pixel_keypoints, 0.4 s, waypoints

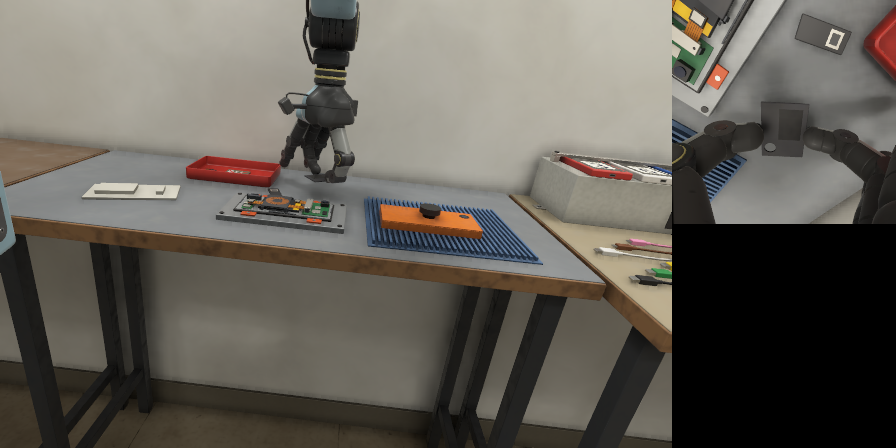R -27 -96 805, -9 92 37, -53 -36 77, 36, tips 0 -31 158, 30 115 165, 0 28 160, -30 112 168. Camera 254, 10 -92 -37

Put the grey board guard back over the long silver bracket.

R488333409493435429474429399t500502499i500495503m500497499r500505496
